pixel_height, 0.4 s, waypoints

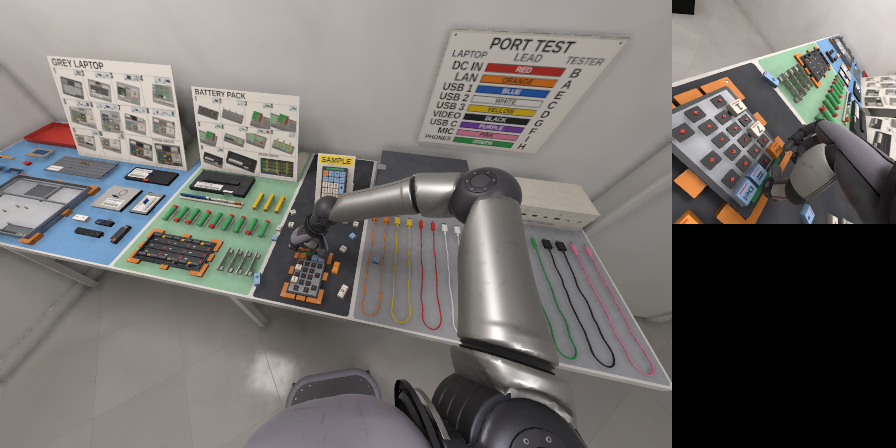R -85 573 338, 16 99 -3, -97 16 20, 13, tips 15 21 91, 14 58 91, 5 36 62, -8 34 55. Base. Head -8 52. Camera 607, 0 79 61, 100 0 0

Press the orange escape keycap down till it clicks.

R307254029500503500501t500500500i501500500m500500500r500500500 B500500500
